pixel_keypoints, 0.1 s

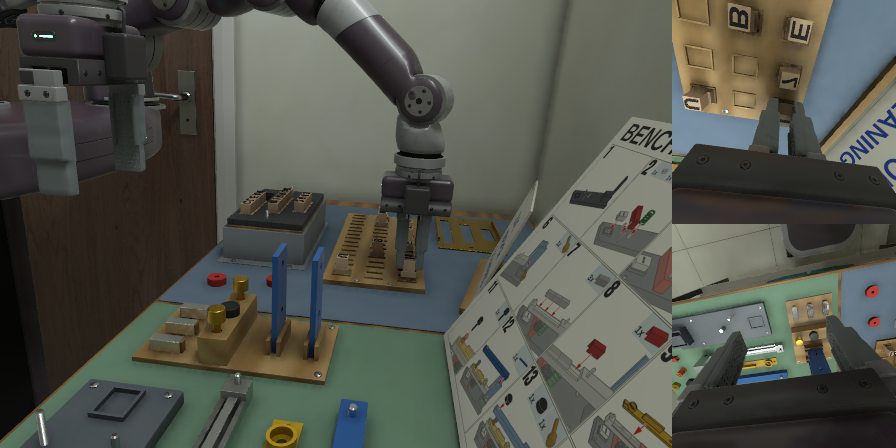R -214 -50 431, -5 95 30, 14 -29 95, 94. L 107 50 696, -5 95 30, 99 9 -12, 16. Base. Camera 292, 5 -95 -30

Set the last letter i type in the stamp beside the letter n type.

R249202500 L577398494576521495562520492 B500500500
